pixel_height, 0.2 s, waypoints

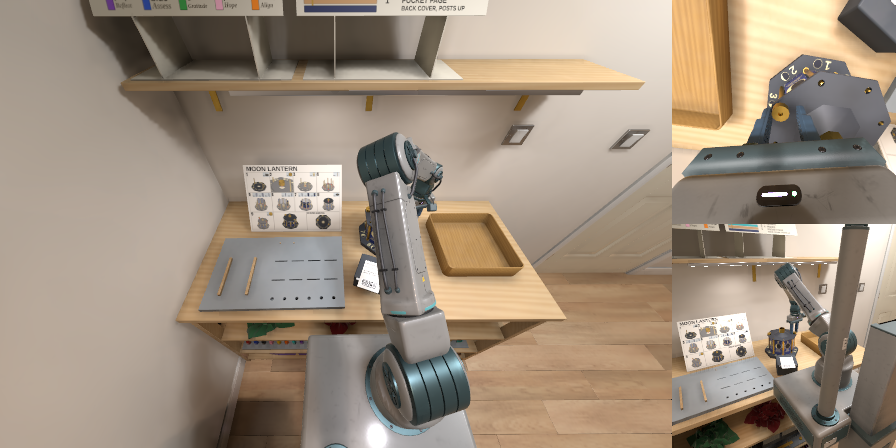R 297 657 606, -1 100 0, -97 -1 -25, 34. Base. Head -1 49. Camera 813, 0 75 66, 100 0 0

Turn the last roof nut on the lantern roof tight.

R410218156500441500499 B500500500 E500500
